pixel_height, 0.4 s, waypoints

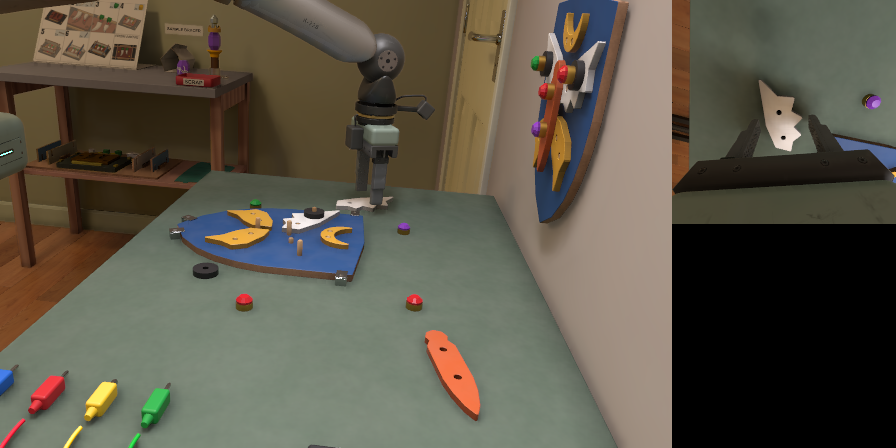R 76 302 961, 0 100 0, 29 0 -96, 66. Camera 332, 2 36 93, 100 -6 0

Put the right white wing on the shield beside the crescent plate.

R367198014
